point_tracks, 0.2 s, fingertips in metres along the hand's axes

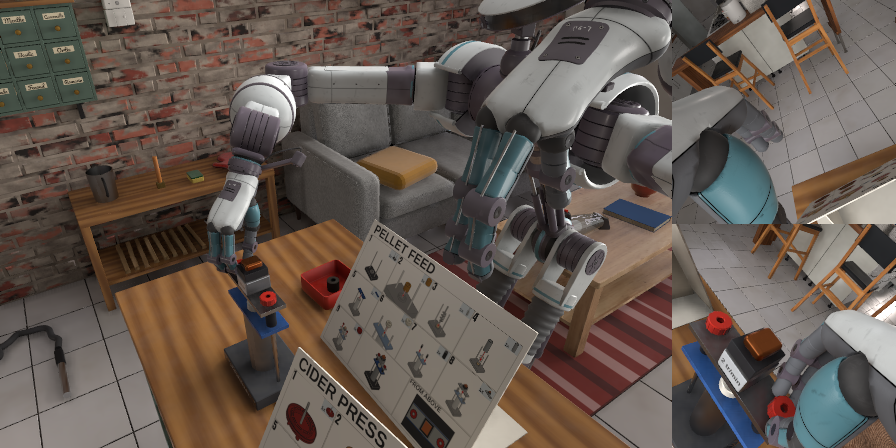R -187 72 963, 3 86 50, -49 45 -74, 18, tips 23 39 152, 32 80 152, 9 76 154. L 156 -5 426, 3 86 51, 76 -35 55, 119, tips 21 14 152, 30 -130 154, 6 -130 154. Base. Camera 793, -3 -86 -51
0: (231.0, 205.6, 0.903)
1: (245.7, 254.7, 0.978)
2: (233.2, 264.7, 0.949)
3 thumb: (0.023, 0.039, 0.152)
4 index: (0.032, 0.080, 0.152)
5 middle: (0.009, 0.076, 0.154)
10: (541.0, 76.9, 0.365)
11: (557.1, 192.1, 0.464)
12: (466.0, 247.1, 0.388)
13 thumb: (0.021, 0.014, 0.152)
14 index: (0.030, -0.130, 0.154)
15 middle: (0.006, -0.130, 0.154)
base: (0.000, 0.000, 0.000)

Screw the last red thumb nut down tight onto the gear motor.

0: (230.5, 205.6, 0.901)
1: (243.5, 257.1, 0.969)
2: (234.4, 262.5, 0.954)
3 thumb: (0.024, 0.067, 0.141)
4 index: (0.032, 0.078, 0.152)
5 middle: (0.008, 0.057, 0.146)
10: (541.3, 78.3, 0.365)
11: (557.4, 193.3, 0.463)
12: (466.1, 248.7, 0.388)
